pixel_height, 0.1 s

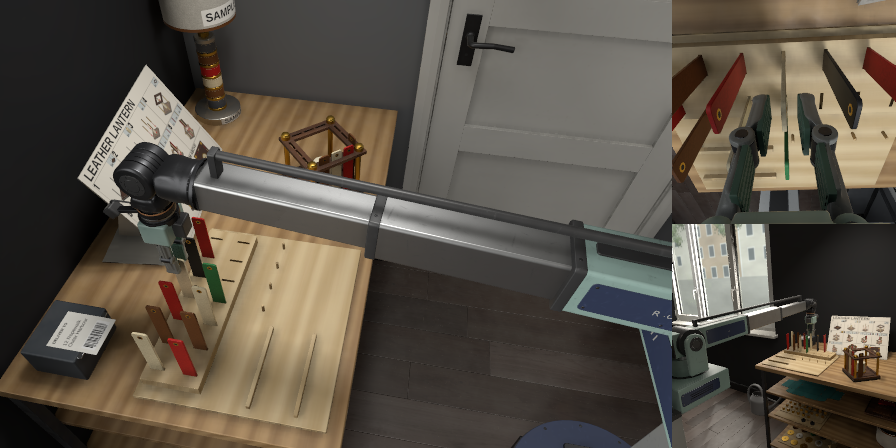R -300 759 597, 0 100 0, 18 0 98, 22. Base. Camera 917, 1 74 68, 100 -1 0

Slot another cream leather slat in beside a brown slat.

R176259158500500500478
